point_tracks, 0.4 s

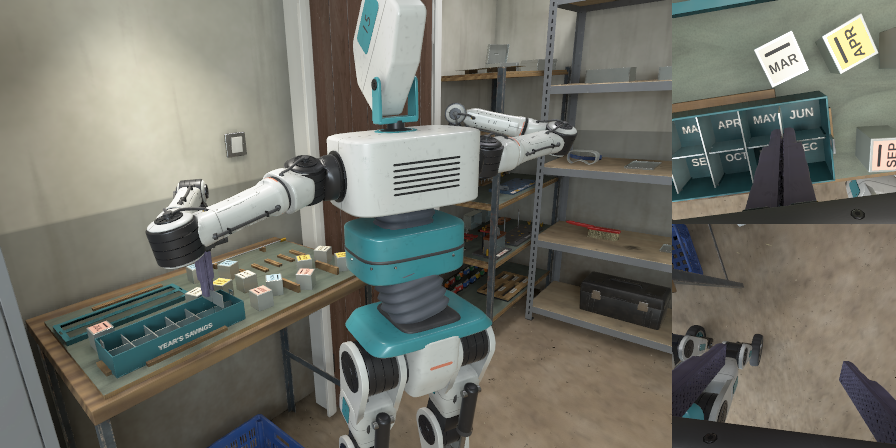R 380 -93 1422, 6 95 29, 93 -16 34, 128. L -329 171 1128, 6 96 29, 70 -25 67, 1. Base. Camera 566, -6 -95 -29
0: (453.3, 157.1, 1.387)
1: (433.0, 197.3, 1.397)
2: (471.3, 191.1, 1.448)
10: (200.0, 245.7, 1.094)
11: (210.6, 288.2, 1.136)
12: (203.1, 291.1, 1.121)
base: (0.000, 0.000, 0.000)

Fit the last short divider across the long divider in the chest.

0: (453.4, 157.0, 1.387)
1: (433.0, 197.2, 1.397)
2: (471.3, 191.0, 1.448)
10: (201.4, 254.0, 1.100)
11: (211.5, 296.1, 1.142)
12: (204.6, 298.8, 1.128)
